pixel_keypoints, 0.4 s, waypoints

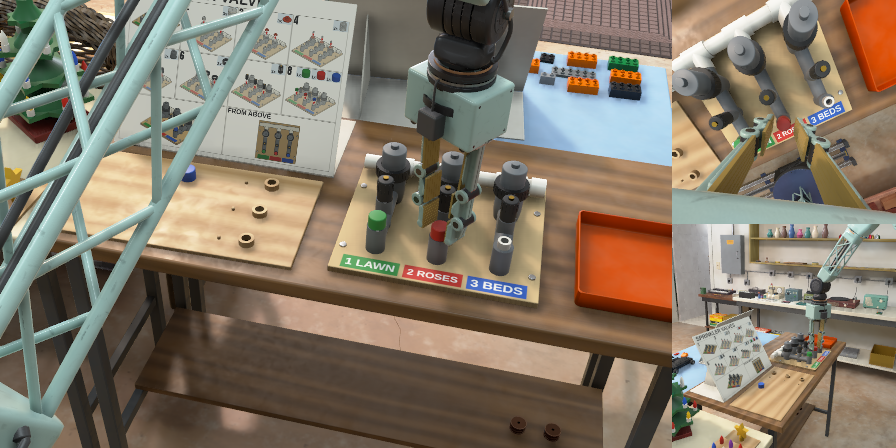R 156 -8 1233, -2 77 64, 67 48 -56, 41. Base. Camera 1662, 3 -77 -63

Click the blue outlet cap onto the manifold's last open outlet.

R602339479578429480609459480 B500500500
